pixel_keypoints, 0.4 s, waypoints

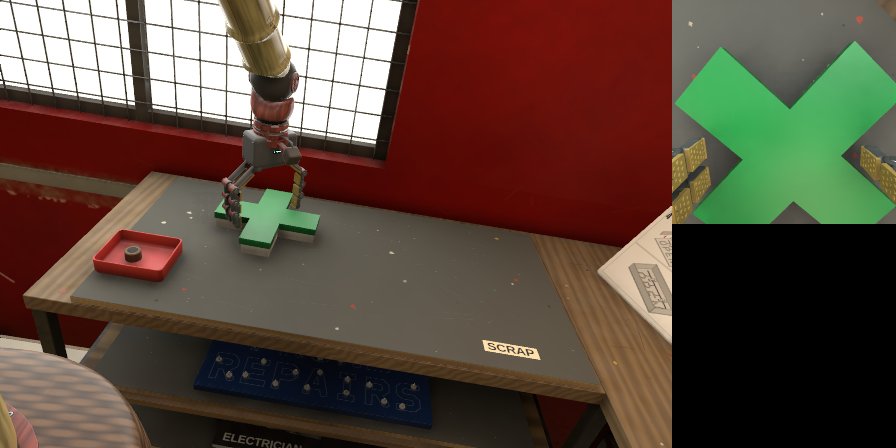R -143 -19 957, -13 84 52, 79 -23 57, 132. Camera 546, 13 -84 -52

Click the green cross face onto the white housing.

R411365413399468473462404428
